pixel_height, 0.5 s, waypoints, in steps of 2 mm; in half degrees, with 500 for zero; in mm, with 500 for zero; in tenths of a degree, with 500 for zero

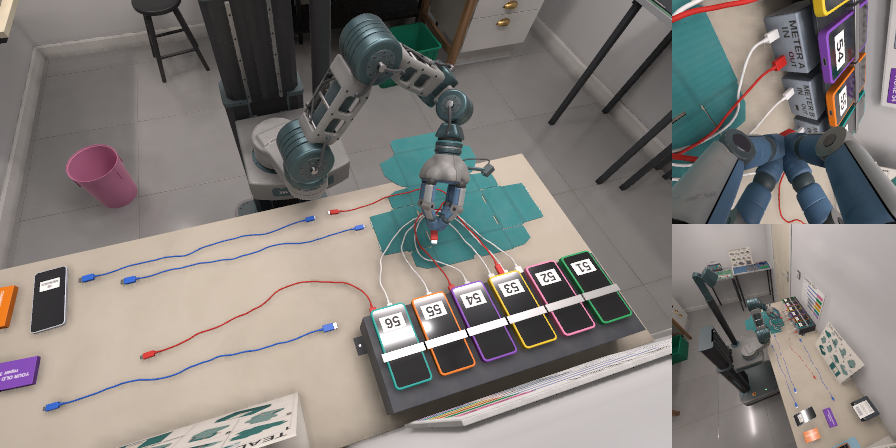R 253 718 423, -9 64 -76, -76 -54 -36, 0, tips 0 -8 158, 10 0 158, 0 8 158, -10 0 159. Base. Camera 1668, 2 86 50, 100 -2 0

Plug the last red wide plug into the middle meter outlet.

R406260451500476501500t500530477i459500465m500459464r544500462 B500500500
